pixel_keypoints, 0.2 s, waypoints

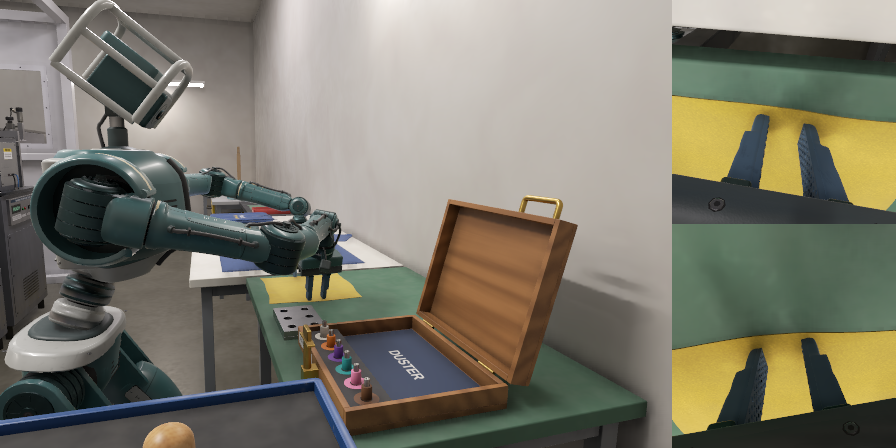R -53 188 1208, -11 91 39, -92 6 -38, 30. L -110 155 1419, 2 99 -10, 99 -1 12, 26. Base. Camera 387, 1 -99 -15

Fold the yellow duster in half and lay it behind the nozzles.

R484547502487604500473607503 L464518501470575500458575501
